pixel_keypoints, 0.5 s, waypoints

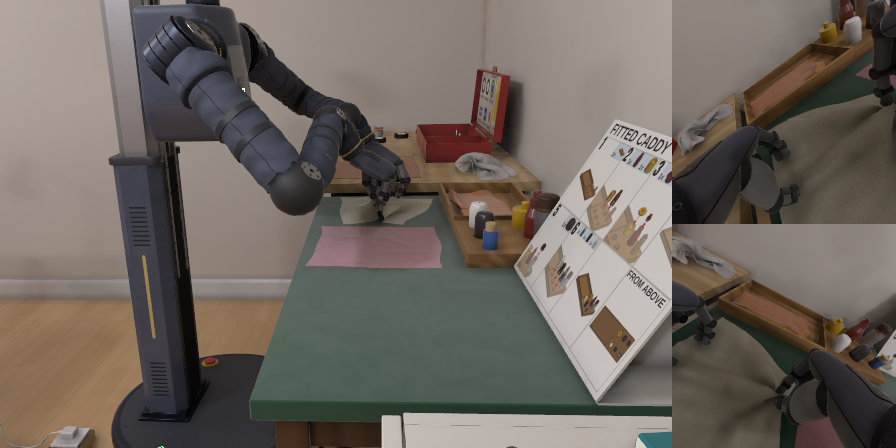R 102 -53 1374, 6 87 48, 99 2 -15, 0, tips 14 39 123, 17 53 125, 7 45 63, -10 43 56, -22 42 51. L 132 -81 1541, 2 98 18, -99 -1 15, 40, tips 15 -20 124, 24 -75 125, 6 -76 125, -10 -41 65, -21 -39 58. Base. Camera 1150, -3 -96 -29

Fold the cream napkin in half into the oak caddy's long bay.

Rt505526488i505475487m500500500r500500500l500500500 L549385501536455502562455501t500506500i500496500m500497500r500501501l501501501 B500500500
